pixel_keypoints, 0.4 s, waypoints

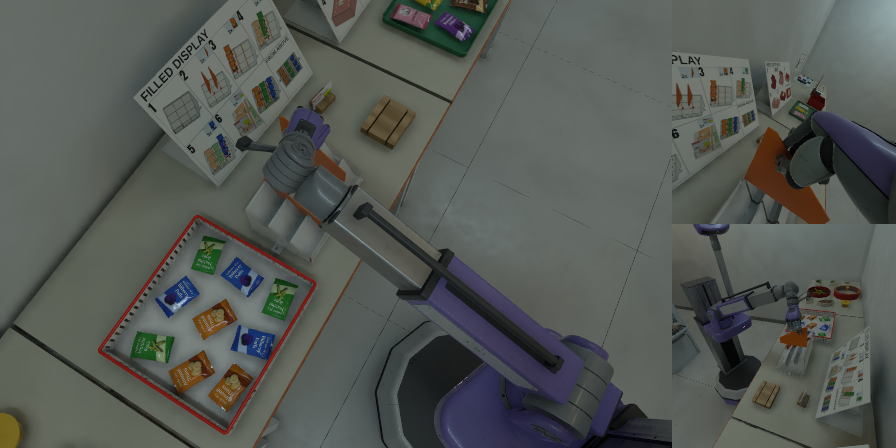R -84 -182 973, -19 8 98, 40 -90 15, 0, tips 16 48 118, 22 63 122, 4 60 124, -9 31 78, -18 32 71. Base. Camera 1097, 1 -34 -94

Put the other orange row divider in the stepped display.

R466346511458377510462365510t499506497i500497499m500496498r500500500l501500500 B500500500
